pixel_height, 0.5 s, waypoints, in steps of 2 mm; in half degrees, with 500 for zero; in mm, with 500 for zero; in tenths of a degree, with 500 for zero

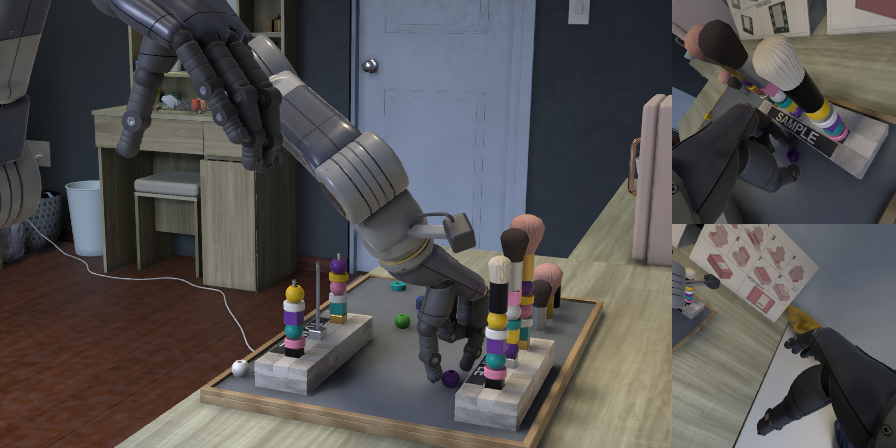R -102 100 702, 0 100 0, 92 0 -38, 96, tips 15 -12 123, 21 106 124, 4 106 125, -13 107 122, -28 104 102. L 122 361 945, 0 100 0, -77 0 -63, 17, tips 15 -24 125, 15 -69 125, 6 -43 74, -9 -40 66, -21 -39 60. Base. Camera 1198, 0 22 98, 100 -1 0

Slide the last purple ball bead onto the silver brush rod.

R196145549500500500500 L450371414500500500494t500494500i500507501m500500500r500500500l501500500 B500500500
